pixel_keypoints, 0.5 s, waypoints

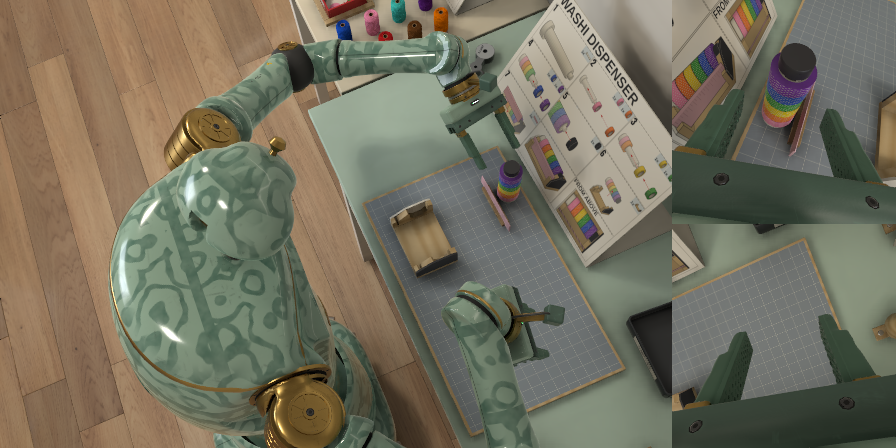R 311 173 1268, 58 23 78, 20 89 -41, 58. L 302 -134 1513, 50 85 17, -84 53 -12, 66. Base. Camera 1469, -13 -40 -91

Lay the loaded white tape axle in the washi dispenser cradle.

R666677489690656490705727489 L629309500 B500500501
